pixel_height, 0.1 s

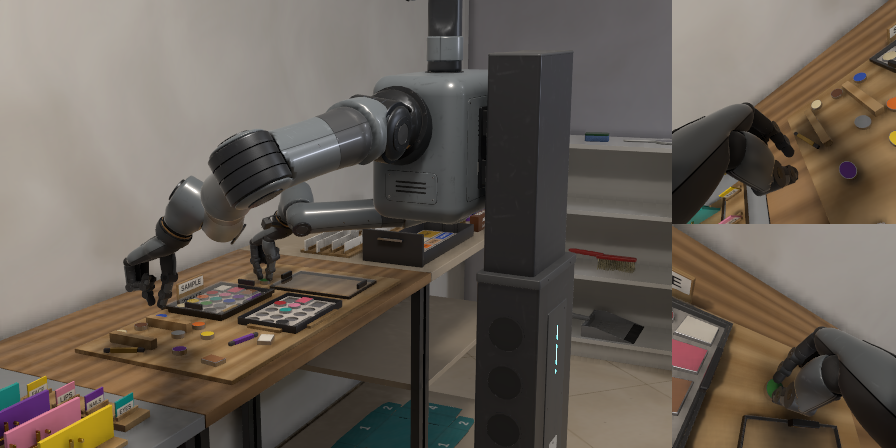R -178 577 2101, -1 100 1, -67 -1 74, 0, tips 15 36 124, 24 58 125, 6 43 71, -13 41 63. L -337 481 1582, -1 100 0, 91 1 -42, 3, tips 17 -32 124, 25 -60 125, 6 -44 75, -13 -40 67. Base. Camera 611, 0 21 98, 100 1 0

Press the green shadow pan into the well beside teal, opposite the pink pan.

R265273034500500499501t503513495i499488495m500500499r500500498 L154299130500500500499t500500500i500501500m500500500r500500500 B500500500
